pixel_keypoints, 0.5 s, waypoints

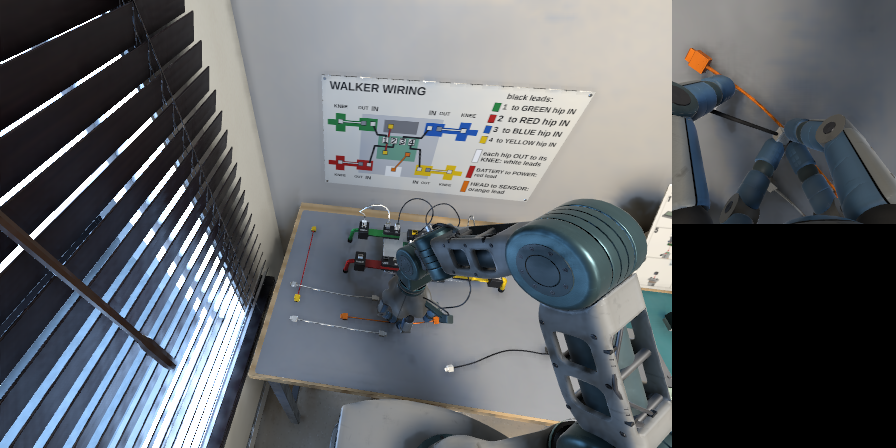R 163 240 806, 0 67 75, -100 1 -1, 67, tips 0 -71 158, 14 0 160, 0 16 157, -13 0 160. Base. Camera 807, 0 -66 -75

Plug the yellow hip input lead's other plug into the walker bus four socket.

R569607512577640511546641512t500501500i486500493m500500500r514500493 B500500500
